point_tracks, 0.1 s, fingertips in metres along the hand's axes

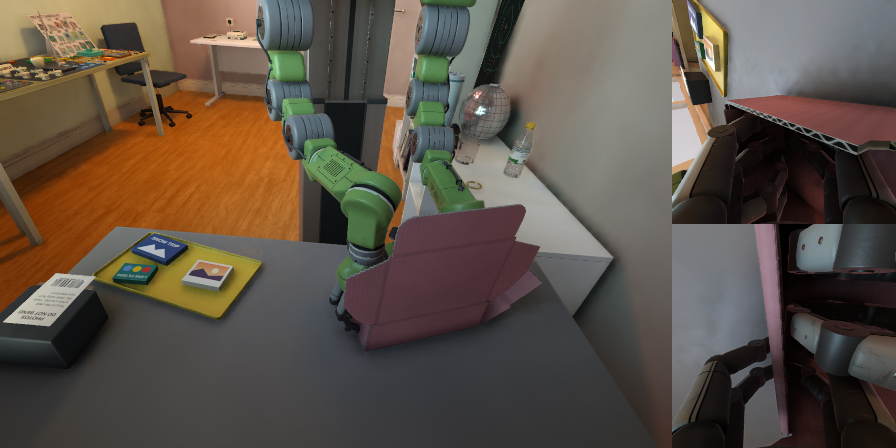R 45 183 643, -4 86 50, 97 -10 24, 3, tips 18 -12 143, 18 7 143, -18 8 143, -18 -11 143. L 52 139 703, -76 60 26, 63 56 54, 15, tips 18 16 147, 18 -15 146, -18 -15 147, -18 17 147. Base. Camera 541, 6 -82 -57
0: (363.4, 268.4, 0.583)
1: (352.5, 319.2, 0.640)
2: (364.0, 317.2, 0.646)
3 thumb: (0.018, -0.012, 0.143)
4 index: (0.018, 0.007, 0.143)
5 middle: (-0.018, 0.008, 0.143)
6 ring: (-0.018, -0.011, 0.143)
10: (406.3, 256.4, 0.672)
11: (364.8, 293.1, 0.713)
12: (354.9, 285.4, 0.694)
13 thumb: (0.018, 0.016, 0.147)
14 index: (0.018, -0.015, 0.146)
15 middle: (-0.018, -0.015, 0.147)
16 ring: (-0.018, 0.017, 0.147)
base: (0.000, 0.000, 0.000)

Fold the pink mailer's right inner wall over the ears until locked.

0: (362.9, 271.9, 0.588)
1: (352.9, 321.6, 0.646)
2: (362.7, 319.9, 0.651)
3 thumb: (0.019, 0.004, 0.135)
4 index: (0.018, -0.013, 0.131)
5 middle: (-0.018, -0.017, 0.130)
6 ring: (-0.018, 0.014, 0.129)
10: (407.8, 257.6, 0.676)
11: (363.2, 292.3, 0.710)
12: (354.7, 284.3, 0.691)
13 thumb: (0.018, 0.015, 0.147)
15 middle: (-0.018, -0.016, 0.147)
16 ring: (-0.018, 0.018, 0.148)
